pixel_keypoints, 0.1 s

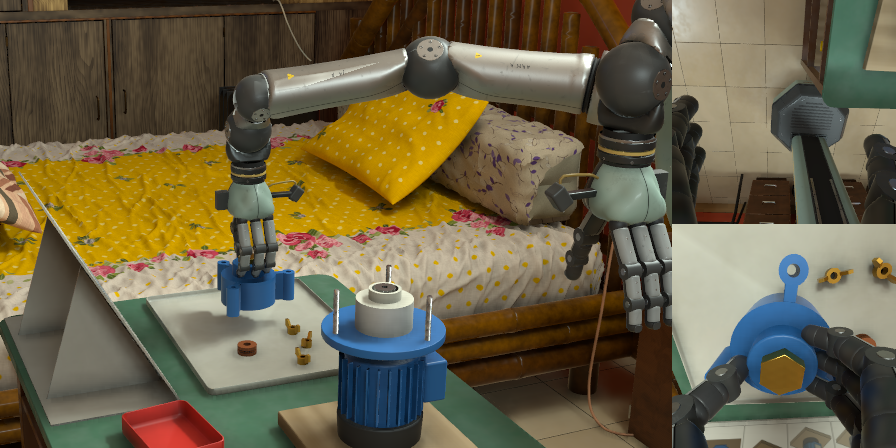R -149 64 1923, -2 95 32, 41 30 -86, 49, tips 0 -36 145, 23 22 146, 0 31 147, -23 23 146. L 303 72 1231, -2 95 31, -37 -30 88, 126, tips 0 76 145, 23 -74 147, 0 -74 147, -23 -74 147. Base. Camera 781, 2 -95 -31

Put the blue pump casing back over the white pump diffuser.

R420429479414523476428538483t500526492i500488497m500479495r500488497 L784440499737563500814632500 B500500500
